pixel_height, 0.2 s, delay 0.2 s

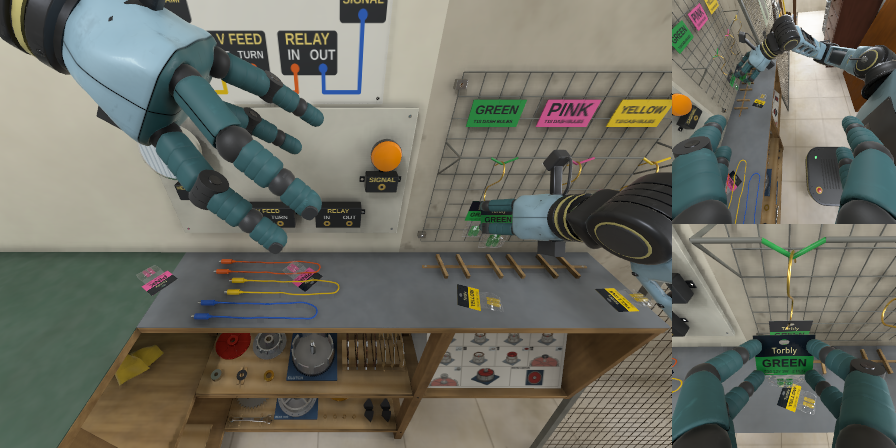R 302 275 382, 0 58 82, 100 0 0, 44, tips 19 -30 131, 19 30 131, -19 31 131, -19 -29 131. L -34 87 194, 77 63 8, 2 9 -100, 112, tips 19 66 131, 19 -66 131, -19 -66 131, -19 66 131. Base. Head 0 37. Camera 515, 0 61 80, 100 0 0

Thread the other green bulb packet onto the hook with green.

R495210237497501501485t500509498i500487497m500485497r500515497 L292162428500500500500 B500500500
